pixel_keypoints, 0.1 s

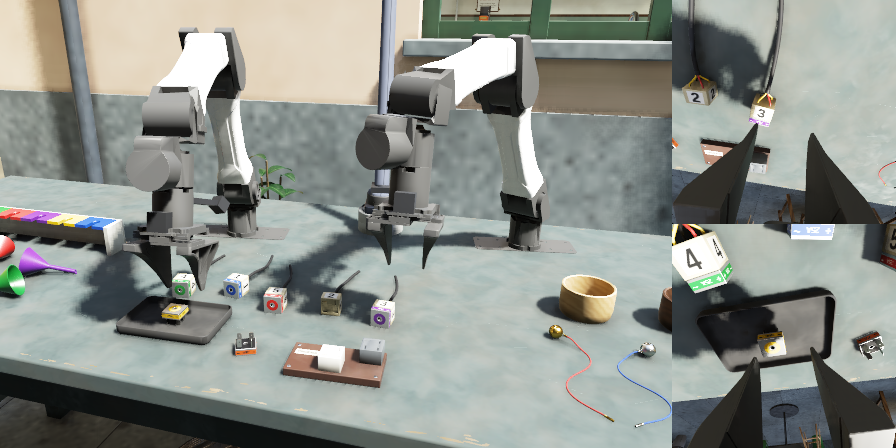R -230 88 862, -4 99 10, 98 5 -18, 51. L 109 54 867, -6 98 18, 97 10 -24, 50. Camera 1246, 0 -94 -34

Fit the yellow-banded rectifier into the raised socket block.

R343468498320583499364588499 L548437512564557507520548509
